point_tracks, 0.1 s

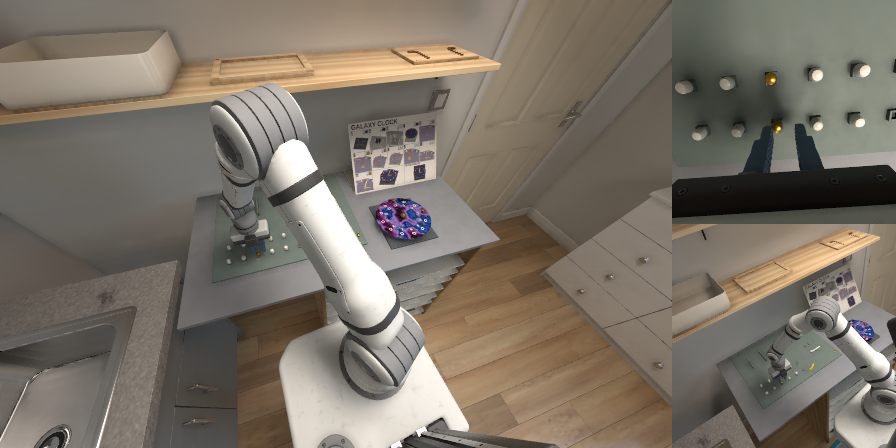R -271 88 785, 0 64 77, 96 -21 18, 24. Base. Head -21 50. Camera 705, 0 -65 -76
0: (247.5, 226.6, 0.693)
1: (251.2, 249.6, 0.781)
2: (264.0, 246.7, 0.789)
base: (0.000, 0.000, 0.000)
head: (-0.372, 0.869)

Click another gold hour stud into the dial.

0: (244.1, 227.5, 0.692)
1: (247.9, 250.5, 0.780)
2: (260.8, 247.6, 0.788)
